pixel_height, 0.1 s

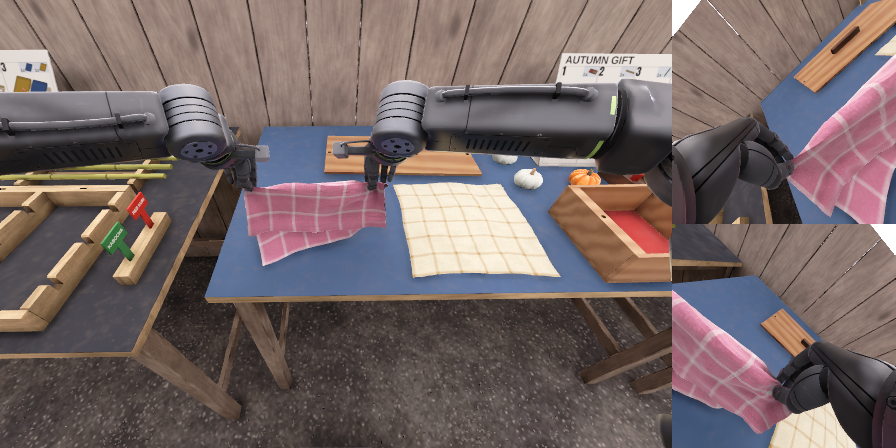R 69 333 428, 0 100 0, -1 0 100, 0, tips 13 36 103, 17 49 105, 4 49 105, -11 43 102, -24 45 91. L -167 333 421, -1 100 1, 1 1 -100, 0, tips 13 -38 102, 17 -49 105, 3 -49 103, -11 -46 102, -23 -47 92. Base. Head 0 46. Camera 482, 0 72 69, 100 0 0

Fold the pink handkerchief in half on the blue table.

R371181157500500500499t501512495i500490496m500497499r500500500l500500500 L248182156499501500500t501491496i500508497m500501499r500500500l500500500
